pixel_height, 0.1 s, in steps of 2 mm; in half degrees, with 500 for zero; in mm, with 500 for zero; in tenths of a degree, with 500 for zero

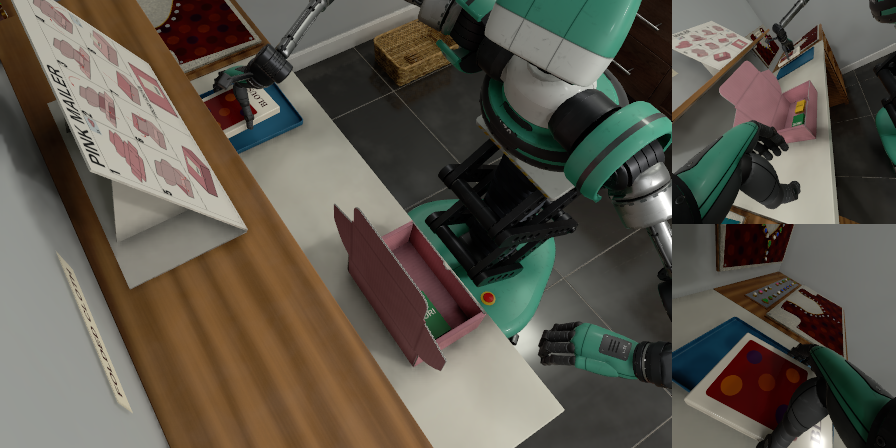R -233 980 904, -19 97 -12, -61 -2 79, 96, tips 16 -23 117, 21 115 118, 4 115 121, -13 115 117, -27 106 101. L 405 916 292, -16 98 8, 85 18 -49, 47, tips 15 -16 124, 21 -78 125, 4 -78 125, -13 -78 121, -28 -81 109. Base. Camera 1884, 1 86 51, 100 -1 0

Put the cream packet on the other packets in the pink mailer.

R256117455500484500500t496515505i500489504m501491502r501492503l498504498 L566352484500500500499t500500500i500500500m500500500r500499500l500500500 B500500500
